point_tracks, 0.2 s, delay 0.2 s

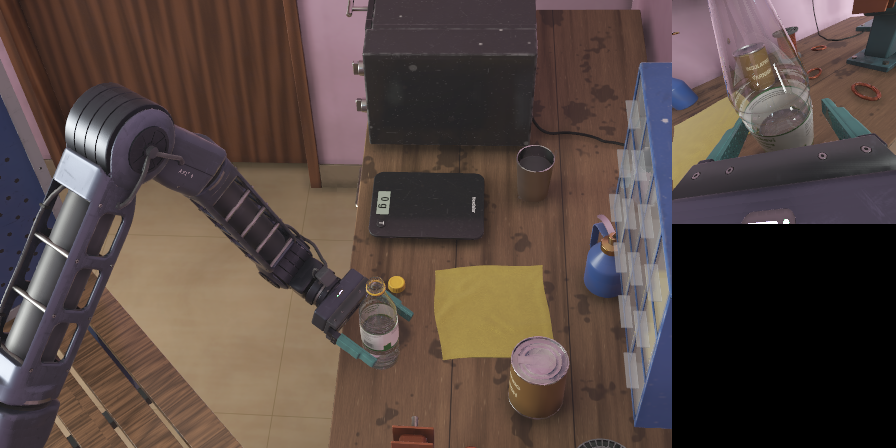R 88 190 1730, 80 57 -21, -59 65 -49, 100. Camera 1513, -8 -65 -76
0: (330.6, 294.1, 1.755)
1: (406.5, 310.8, 1.759)
2: (366.8, 360.4, 1.700)

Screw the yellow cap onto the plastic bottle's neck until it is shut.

0: (302.7, 258.4, 1.745)
1: (377.1, 279.0, 1.757)
2: (338.0, 325.5, 1.701)
